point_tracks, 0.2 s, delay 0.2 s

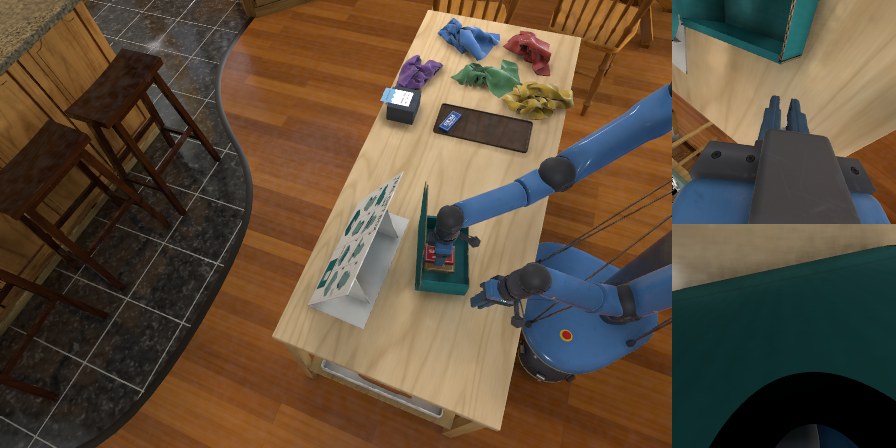R 334 96 1367, 7 49 87, 14 -87 48, 57. L 414 230 1232, -35 43 83, 93 24 27, 13. Base. Camera 1296, -7 -49 -87
0: (443.8, 235.3, 1.263)
1: (437.9, 263.5, 1.348)
2: (438.4, 242.1, 1.386)
10: (505.1, 289.6, 1.132)
11: (481.4, 302.8, 1.236)
12: (471.9, 300.7, 1.227)
base: (0.000, 0.000, 0.000)

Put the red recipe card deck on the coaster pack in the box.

0: (443.7, 235.5, 1.264)
1: (437.8, 265.5, 1.346)
2: (438.4, 240.5, 1.390)
10: (505.1, 289.6, 1.132)
11: (481.5, 302.8, 1.237)
12: (472.0, 300.7, 1.228)
